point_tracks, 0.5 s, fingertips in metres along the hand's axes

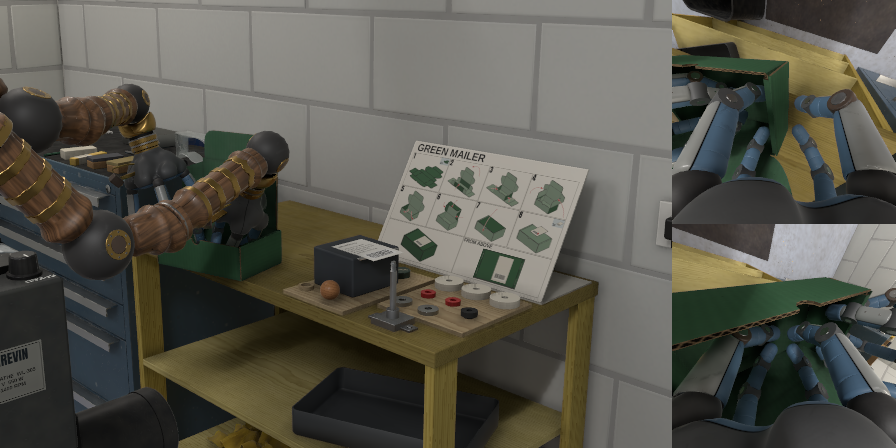R -247 48 1856, -42 65 64, -14 -74 66, 21, tips 0 -21 179, 20 0 178, 0 19 179, -24 -4 181. L -340 14 1897, 31 94 16, -93 34 -16, 61, tips 0 34 179, 46 5 185, 1 -46 184, -32 0 177. Base. Camera 573, 0 -96 -27
0: (236.4, 208.2, 1.780)
1: (216.8, 253.5, 1.843)
2: (215.7, 238.6, 1.869)
3 thumb: (0.000, -0.021, 0.179)
4 index: (0.020, 0.000, 0.178)
5 middle: (0.000, 0.019, 0.179)
6 ring: (-0.024, -0.004, 0.181)
10: (155.5, 176.2, 1.878)
11: (156.7, 236.0, 1.891)
12: (193.2, 223.1, 1.903)
13 thumb: (0.000, 0.034, 0.179)
14 index: (0.046, 0.005, 0.185)
15 middle: (0.001, -0.046, 0.184)
16 ring: (-0.032, 0.000, 0.177)
base: (0.000, 0.000, 0.000)

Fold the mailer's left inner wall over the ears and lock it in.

0: (237.0, 211.5, 1.781)
1: (217.6, 262.5, 1.833)
2: (215.7, 236.6, 1.880)
3 thumb: (0.000, -0.050, 0.188)
5 middle: (0.000, 0.020, 0.179)
6 ring: (-0.032, -0.010, 0.184)
10: (155.6, 176.5, 1.880)
11: (156.6, 236.2, 1.892)
12: (193.2, 223.4, 1.905)
14 index: (0.034, 0.006, 0.182)
15 middle: (0.002, -0.046, 0.184)
16 ring: (-0.035, 0.000, 0.179)
